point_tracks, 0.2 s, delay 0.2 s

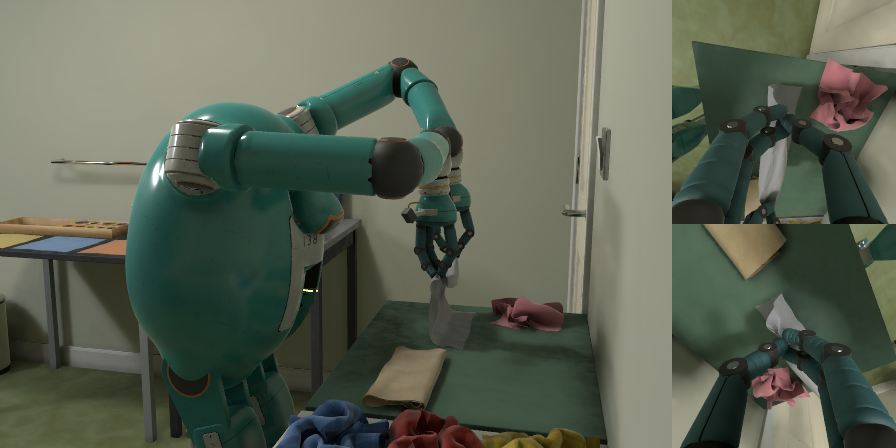R 200 88 1437, 9 99 14, -66 -5 75, 0, tips 0 -4 146, 12 6 147, -12 4 146. L 254 58 1610, 10 98 15, 98 -7 -20, 0, tips 0 6 146, 12 -5 147, -12 2 145. Base. Camera 1299, -1 -98 -17
0: (434.4, 206.9, 1.420)
1: (442.8, 268.9, 1.430)
2: (434.8, 267.9, 1.445)
3: (0.000, -0.004, 0.146)
4: (0.012, 0.006, 0.147)
5: (-0.012, 0.004, 0.146)
10: (448.1, 194.9, 1.593)
11: (456.9, 249.6, 1.608)
12: (447.6, 250.1, 1.612)
13: (0.000, 0.006, 0.146)
14: (0.012, -0.005, 0.147)
15: (-0.012, 0.002, 0.145)
base: (0.000, 0.000, 0.000)

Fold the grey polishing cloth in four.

0: (423.1, 220.9, 1.432)
1: (429.5, 282.5, 1.441)
2: (421.6, 281.1, 1.457)
3: (0.000, 0.009, 0.139)
4: (0.012, -0.005, 0.141)
5: (-0.012, -0.005, 0.141)
10: (437.2, 207.0, 1.604)
11: (444.3, 261.3, 1.621)
12: (435.1, 261.5, 1.625)
13: (0.000, -0.007, 0.139)
14: (0.012, 0.008, 0.142)
15: (-0.012, 0.007, 0.142)
